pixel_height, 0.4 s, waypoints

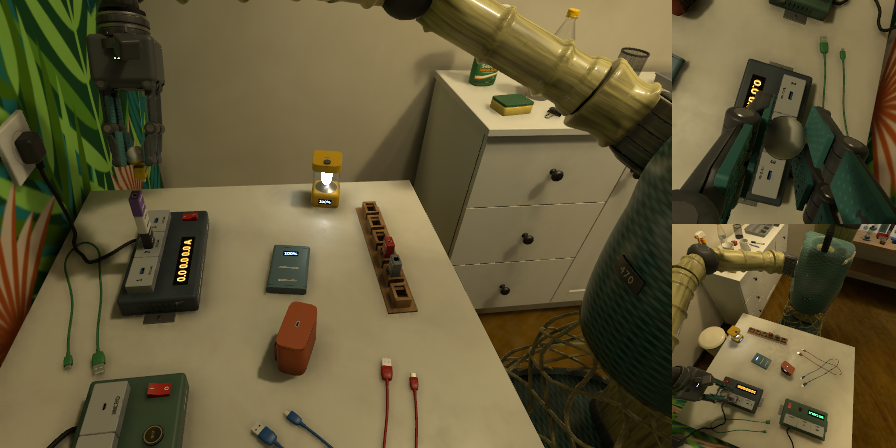R -256 309 520, 7 88 -46, -99 0 -15, 26. Base. Camera 517, 4 63 78, 100 -6 0

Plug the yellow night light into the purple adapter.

R128152208500500501474 B501500500
